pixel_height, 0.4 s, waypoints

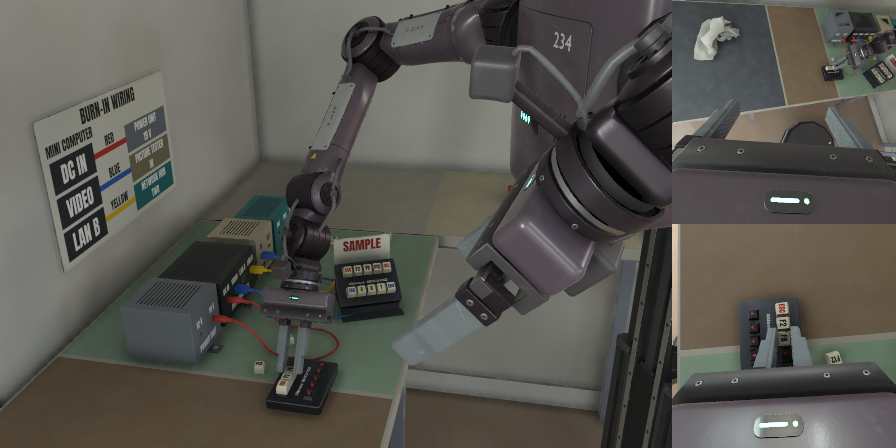R -94 645 919, -14 82 -55, -97 0 25, 17. L 72 236 421, -53 73 43, 49 -16 86, 110. Base. Camera 687, -1 40 92, 100 3 0

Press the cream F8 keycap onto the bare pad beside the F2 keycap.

R290365040500500500516 L447290450 B500500500
